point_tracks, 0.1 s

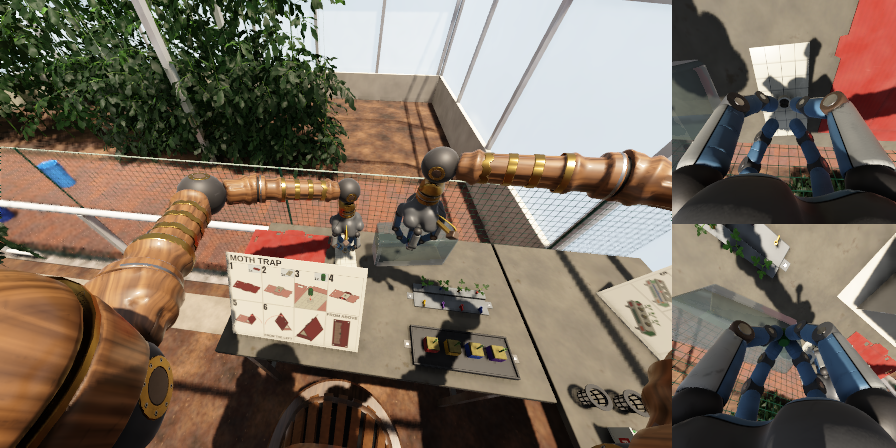R 241 54 728, 0 67 74, -95 -23 21, 12, tips 0 -16 178, 16 0 178, 0 16 178, -17 0 178. L 40 81 944, 0 67 74, -74 49 -45, 31, tips 0 25 179, 25 0 179, 0 -25 179, -25 0 179. Base. Camera 1631, 0 -67 -74
0: (419.5, 213.5, 0.639)
1: (414.4, 240.7, 0.725)
2: (404.3, 238.3, 0.732)
3: (0.000, -0.016, 0.178)
4: (0.016, 0.000, 0.178)
5: (0.000, 0.016, 0.178)
6: (-0.017, 0.000, 0.178)
10: (345.5, 223.1, 0.855)
11: (340.1, 245.6, 0.932)
12: (348.9, 239.1, 0.956)
13: (0.000, 0.025, 0.179)
14: (0.025, 0.000, 0.179)
15: (0.000, -0.025, 0.179)
16: (-0.025, 0.000, 0.179)
base: (0.000, 0.000, 0.000)

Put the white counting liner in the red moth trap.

0: (419.6, 213.5, 0.639)
1: (412.5, 240.3, 0.726)
2: (406.2, 238.7, 0.730)
3: (0.000, -0.008, 0.173)
4: (0.010, 0.001, 0.175)
5: (0.000, 0.001, 0.169)
6: (-0.011, 0.001, 0.175)
10: (345.2, 225.6, 0.866)
11: (340.0, 247.6, 0.943)
12: (348.6, 241.1, 0.966)
13: (0.000, 0.025, 0.178)
14: (0.025, 0.000, 0.178)
15: (0.000, -0.025, 0.178)
16: (-0.025, 0.000, 0.178)
